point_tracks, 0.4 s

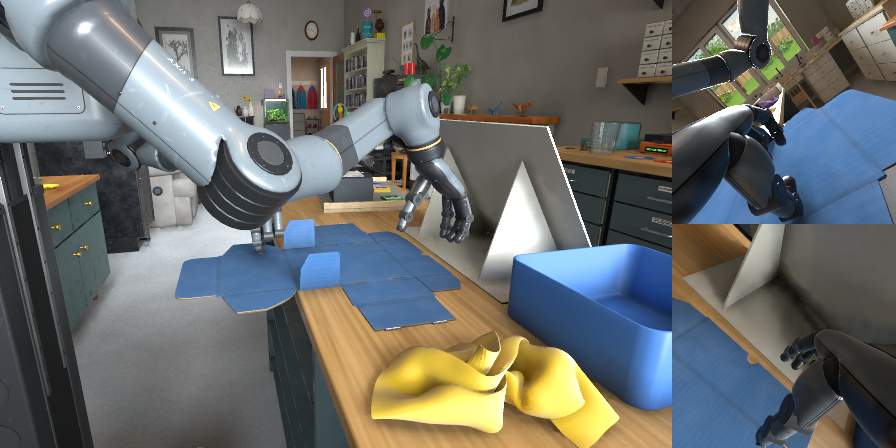R 168 8 784, -25 95 18, 90 16 40, 86, tips 17 -5 124, 28 98 125, 6 98 125, -17 97 121. L -143 55 812, 13 98 -16, -25 19 95, 25, tips 18 -18 108, 27 -75 109, 6 -44 75, -13 -40 67. Base. Camera 1096, -1 -96 -27
0: (444.4, 164.3, 0.763)
1: (401.6, 222.8, 0.763)
2: (448.1, 231.6, 0.806)
3: (0.017, -0.005, 0.124)
4: (0.028, 0.098, 0.125)
5: (0.006, 0.098, 0.125)
6: (-0.017, 0.097, 0.121)
10: (255.0, 191.4, 0.832)
11: (260.0, 252.9, 0.834)
12: (262.1, 249.9, 0.791)
13: (0.018, -0.018, 0.108)
14: (0.027, -0.075, 0.109)
15: (0.006, -0.044, 0.075)
16: (-0.013, -0.040, 0.067)
base: (0.000, 0.000, 0.000)

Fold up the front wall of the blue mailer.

0: (448.5, 175.0, 0.772)
1: (407.1, 231.0, 0.772)
2: (444.1, 241.0, 0.808)
3: (0.017, 0.002, 0.124)
4: (0.028, 0.089, 0.125)
5: (0.006, 0.090, 0.125)
6: (-0.017, 0.089, 0.121)
10: (255.6, 198.2, 0.836)
11: (260.6, 259.5, 0.838)
12: (262.7, 256.9, 0.795)
13: (0.018, -0.017, 0.108)
14: (0.026, -0.074, 0.109)
15: (0.006, -0.044, 0.074)
